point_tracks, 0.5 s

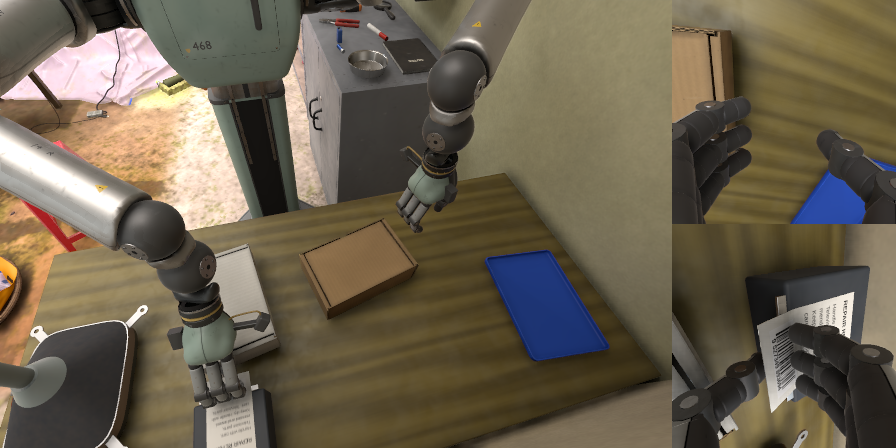R -187 276 514, 11 93 36, 21 33 -92, 13, tips 0 -18 145, 23 12 147, 0 13 147, -23 16 147. L 201 -25 668, 10 54 84, 88 -44 17, 50, tips 0 35 145, 23 -33 147, 0 -33 147, -23 -33 147. Base. Camera 674, 2 -56 -82
0: (207.7, 328.0, 0.471)
1: (227.5, 376.1, 0.529)
2: (225.0, 392.2, 0.499)
3: (0.000, -0.018, 0.145)
4: (0.023, 0.012, 0.147)
5: (0.000, 0.013, 0.147)
6: (-0.023, 0.016, 0.147)
10: (434.2, 176.0, 0.568)
11: (437.7, 205.1, 0.674)
12: (411.7, 218.8, 0.662)
13: (0.000, 0.035, 0.145)
14: (0.023, -0.033, 0.147)
15: (0.000, -0.033, 0.147)
16: (-0.023, -0.033, 0.147)
base: (0.000, 0.000, 0.000)

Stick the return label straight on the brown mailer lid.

0: (209.0, 320.5, 0.482)
1: (227.3, 375.9, 0.526)
2: (225.6, 384.6, 0.507)
3: (0.000, -0.010, 0.145)
4: (0.023, 0.005, 0.147)
5: (0.000, 0.005, 0.147)
6: (-0.023, 0.005, 0.147)
10: (434.2, 176.1, 0.568)
11: (437.7, 205.1, 0.674)
12: (411.6, 218.8, 0.662)
